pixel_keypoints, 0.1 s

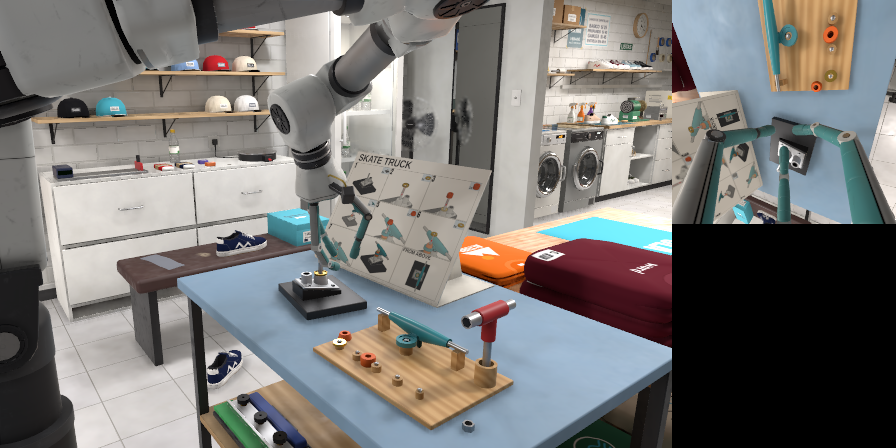R 8 58 949, 21 78 59, -97 23 5, 31, tips 0 -22 199, 19 11 199, -19 11 200. Base. Camera 437, 0 -97 -25

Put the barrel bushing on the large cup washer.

R501493445531581434499585443t500500501i500500500m500500500 B500500500
